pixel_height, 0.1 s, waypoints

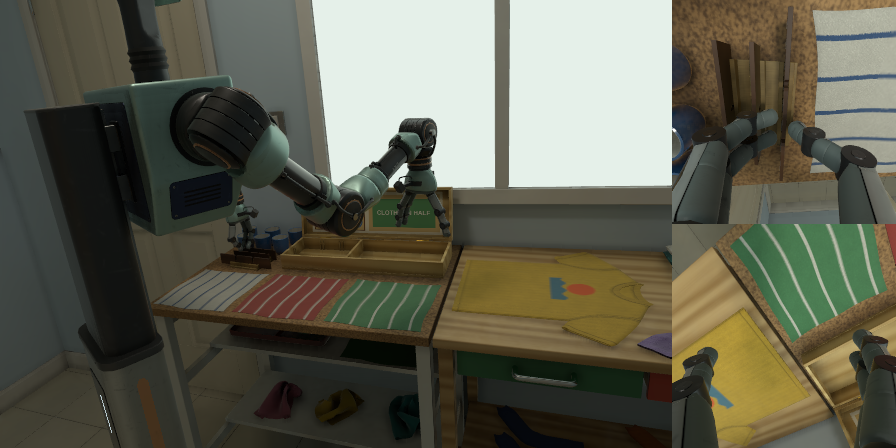R 180 393 1152, 0 100 0, -63 0 78, 126, tips 0 -75 146, 12 74 147, -12 74 147. L -368 521 1496, 0 100 0, -48 0 -88, 10, tips 0 13 144, 12 -14 146, -12 -14 146. Base. Camera 599, -3 30 95, 99 10 0

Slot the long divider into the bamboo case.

R422225205500500500500 L242246072500500500496t500503502i500500501m500500501 B500500500
